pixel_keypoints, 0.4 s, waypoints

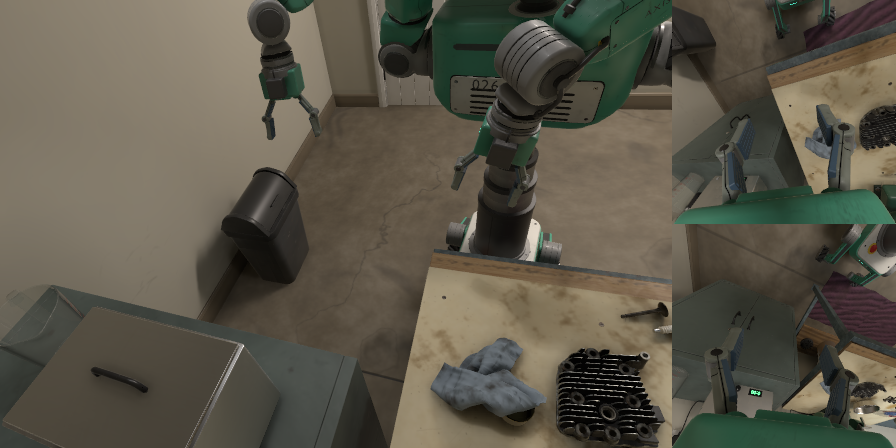R -88 -191 837, 16 80 57, 97 -1 -24, 89. L 238 -55 634, 1 62 79, 91 32 -26, 75. Base. Camera 1529, -19 -67 -71

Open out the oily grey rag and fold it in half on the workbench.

R438319490435416441479398472 L731474437699556470654523438 B500500500
